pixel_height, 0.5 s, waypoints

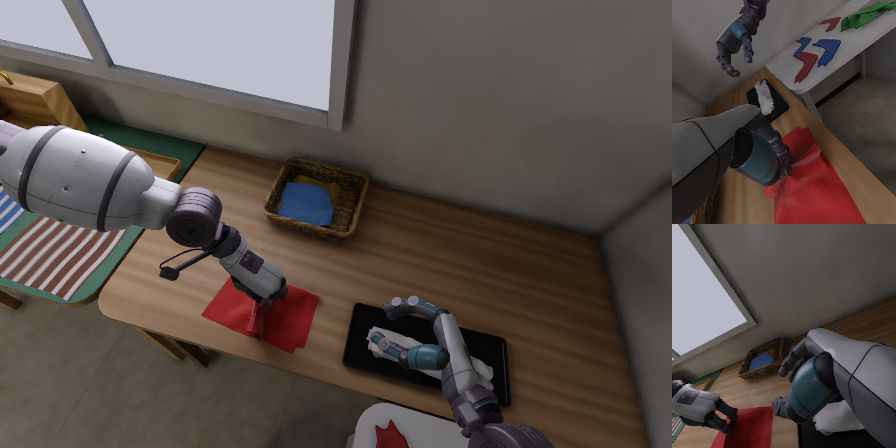R 133 578 193, -75 51 42, 49 1 87, 37, tips 21 29 153, 30 87 154, 5 87 154. L -113 702 284, 0 100 0, -94 0 33, 0, tips 21 -47 154, 30 -62 155, 6 -60 154. Base. Camera 777, 6 81 58, 100 -7 0

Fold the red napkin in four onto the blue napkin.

R387323199500500500501t500500500i500500500m500500500 L263299070501500500517t501510499i499484500m500483500 B500500500
